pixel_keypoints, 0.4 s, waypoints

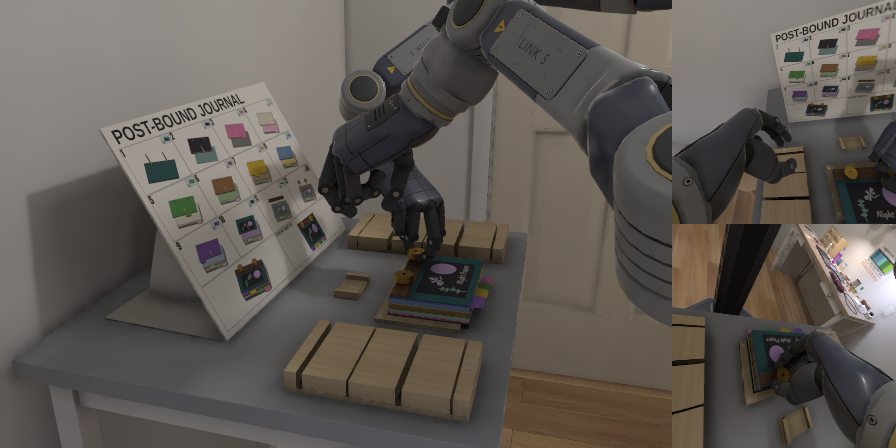R 119 37 935, 3 94 35, 55 27 -79, 17, tips 15 30 124, 24 61 125, 7 65 125, -10 40 61, -21 40 55. L 37 -25 714, 4 76 64, 100 -3 -3, 26, tips 15 -26 124, 24 -67 125, 6 -68 125, -10 -40 66, -21 -39 59. Base. Camera 414, -3 -94 -34

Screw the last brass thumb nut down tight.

R581418501582532495579541506t502514496i499494498m500492497r500501496l500501497 L531323500551464500513466500t500500500i500500500r500500500l501500499 B500500500
